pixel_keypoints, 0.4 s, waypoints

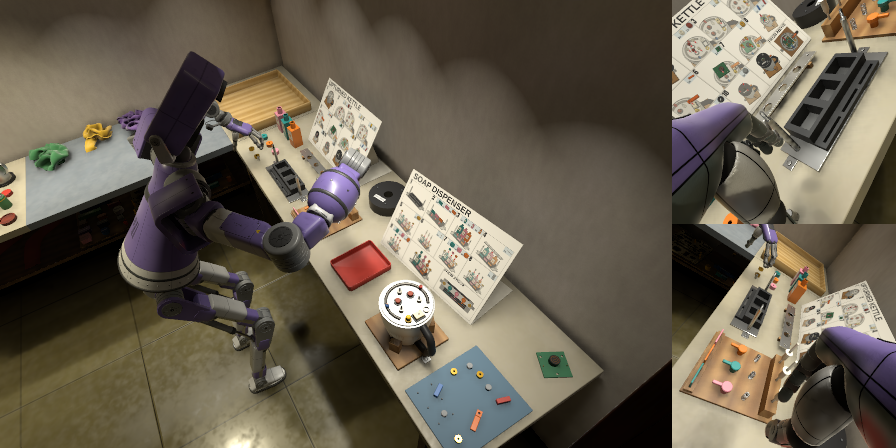R 22 -92 1288, 11 67 73, -31 -68 66, 10, tips 15 29 124, 15 65 126, 7 43 74, -10 40 66. L -381 -331 1777, 10 67 74, -99 5 9, 96, tips 15 12 123, 21 -106 124, 4 -106 125, -13 -107 122. Base. Camera 1151, -11 -67 -74

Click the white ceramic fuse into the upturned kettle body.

R502411499507462497503449502t500500500i501499500m500500500r500500500 L404350500t500500500i500500500m500500500r500500500 B500530500
